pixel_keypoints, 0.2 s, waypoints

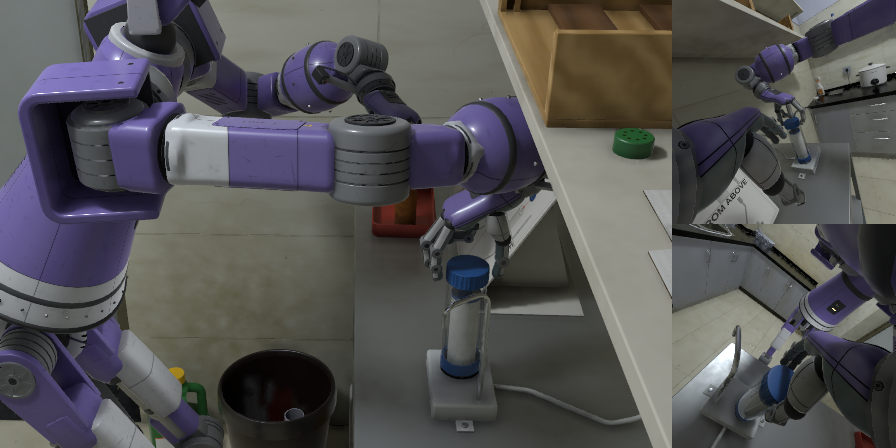R 180 61 1295, -1 87 50, -100 -1 0, 67, tips 15 6 125, 24 88 126, 6 87 125, -10 40 66. L 83 -78 1470, -2 100 -1, -55 -1 84, 80, tips 15 1 125, 24 -94 126, 6 -94 125, -10 -40 66. Base. Camera 890, 0 -87 -49

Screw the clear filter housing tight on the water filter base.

R636449501660566500600564500t500501500i500499500m500499500r500500499 L553309500534425499570422502t500500500i500500500m500500500r500500500 B500500500
